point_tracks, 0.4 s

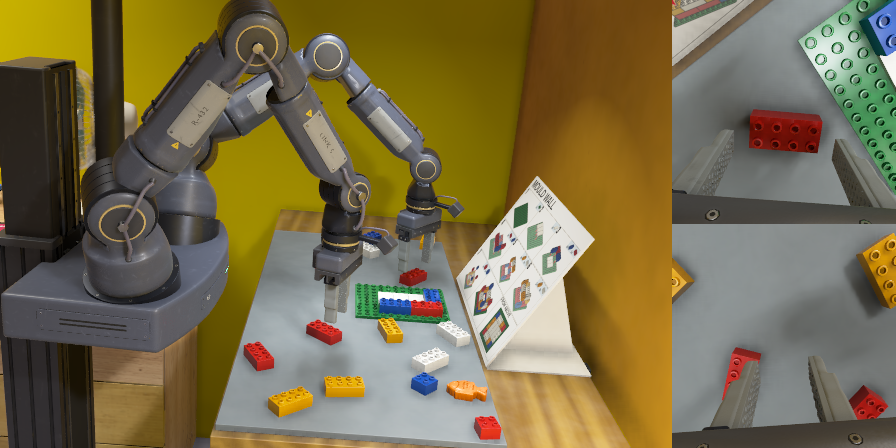R 0 153 1333, -7 95 32, -37 27 -89, 39. L 178 85 1699, -7 95 32, -66 20 -73, 80. Base. Camera 666, 7 -95 -32
0: (339.7, 245.8, 1.295)
1: (341.2, 303.4, 1.359)
2: (328.8, 315.8, 1.306)
10: (419.4, 209.9, 1.661)
11: (400.8, 265.8, 1.663)
12: (426.4, 255.5, 1.735)
base: (0.000, 0.000, 0.000)

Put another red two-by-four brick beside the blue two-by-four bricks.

0: (339.7, 245.9, 1.295)
1: (341.1, 303.4, 1.359)
2: (328.7, 315.8, 1.306)
10: (418.9, 216.8, 1.665)
11: (400.4, 272.6, 1.667)
12: (426.0, 262.1, 1.739)
